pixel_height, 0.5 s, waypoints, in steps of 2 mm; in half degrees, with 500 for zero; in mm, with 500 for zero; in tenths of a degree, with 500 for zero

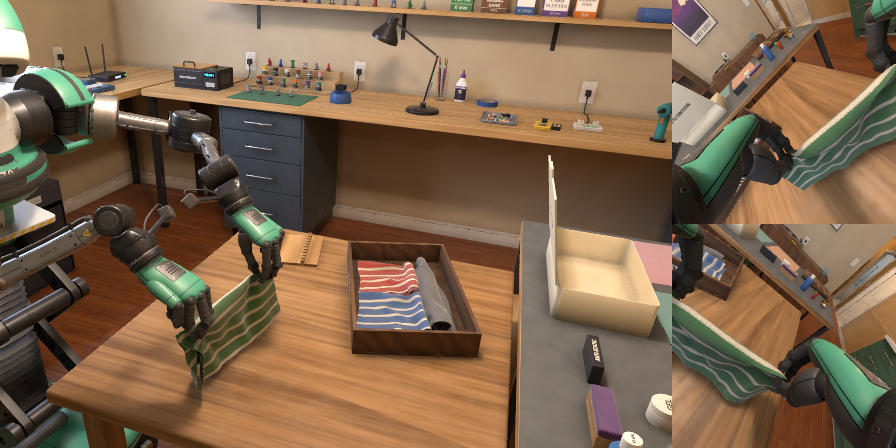R -221 540 723, 6 100 -2, 94 -7 -35, 0, tips 16 42 123, 23 56 125, 5 55 124, -10 43 56, -22 41 51. L -130 538 909, 5 100 -4, -85 7 53, 0, tips 15 -40 123, 23 -55 124, 6 -55 124, -10 -43 56, -22 -42 51. Base. Camera 1425, 2 42 91, 100 -4 0

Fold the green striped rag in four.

R188329443499510499500t500510496i499494498m500495498r500500500l500500500 L263278444499511498499t501489496i499505498m500506497r500500500l500500500 B500500500
